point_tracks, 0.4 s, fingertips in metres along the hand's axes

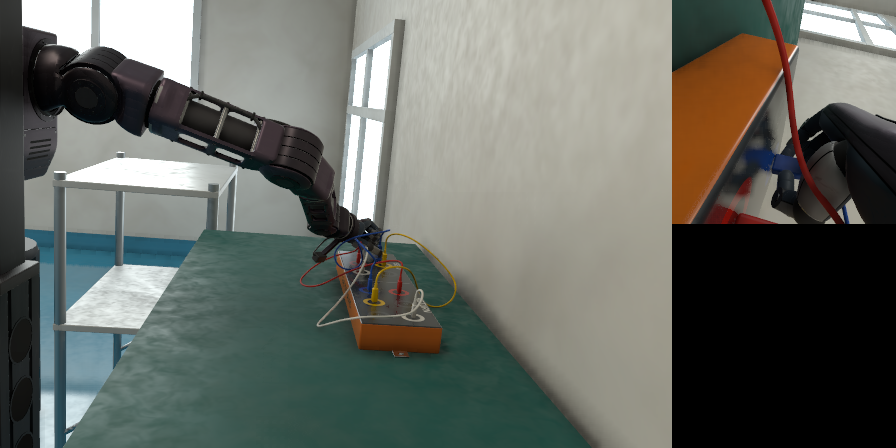R 103 68 1354, 80 57 20, -5 -28 96, 3, tips 10 30 88, 14 53 94, 6 38 52, -9 37 47, -19 35 43. Base. Camera 376, 9 -98 -20
0: (338.1, 223.1, 1.329)
1: (381.5, 255.2, 1.343)
2: (380.3, 251.8, 1.365)
3 thumb: (0.010, 0.030, 0.088)
4 index: (0.014, 0.053, 0.094)
5 middle: (0.006, 0.038, 0.052)
6 ring: (-0.009, 0.037, 0.047)
7 little: (-0.019, 0.035, 0.043)
base: (0.000, 0.000, 0.000)

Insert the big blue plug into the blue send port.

0: (337.5, 227.2, 1.330)
1: (380.8, 259.2, 1.344)
2: (379.7, 256.3, 1.363)
3 thumb: (0.018, 0.054, 0.071)
4 index: (0.023, 0.019, 0.065)
7 little: (-0.018, 0.036, 0.042)
